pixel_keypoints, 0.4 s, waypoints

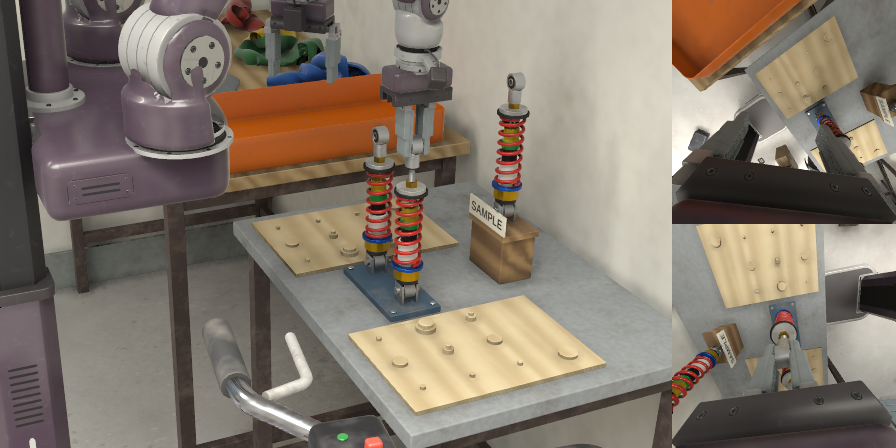R 116 -117 1589, -2 91 42, -91 16 -38, 20. L -55 -257 1781, -1 90 43, 94 15 -31, 94. Base. Camera 840, 1 -90 -43

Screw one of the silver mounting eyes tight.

R580277502581391500570393505 L466165500499277499433265500 B500500500
